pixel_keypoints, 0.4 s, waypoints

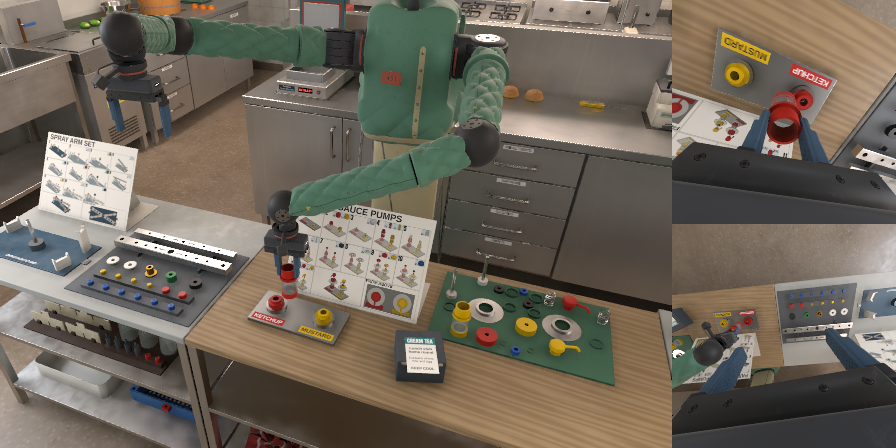R -440 -219 1166, 0 83 55, -97 -13 20, 110. L -132 131 1412, 0 83 55, -97 -13 20, 39. Base. Camera 1044, 0 -84 -55

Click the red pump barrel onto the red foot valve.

R297279500 L434520514429571512445574514
